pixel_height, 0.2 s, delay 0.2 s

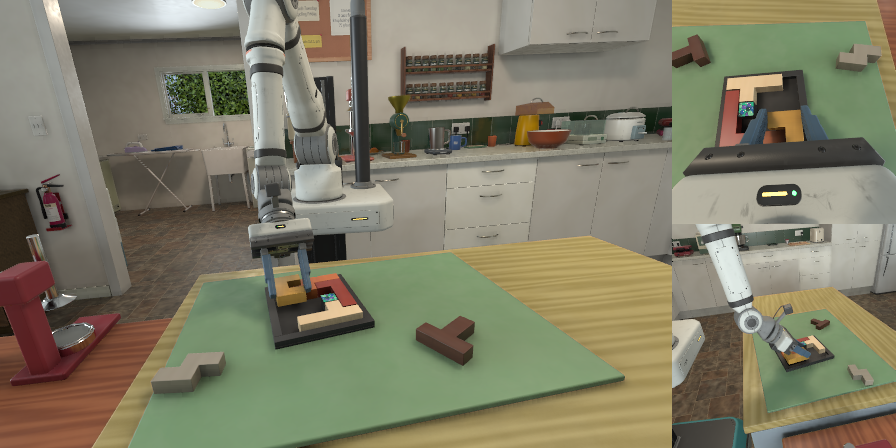R -93 261 506, 20 69 -70, -96 -1 -28, 48. Camera 312, -2 29 96, 100 5 0

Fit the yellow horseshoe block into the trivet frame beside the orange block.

R289291041500500500492
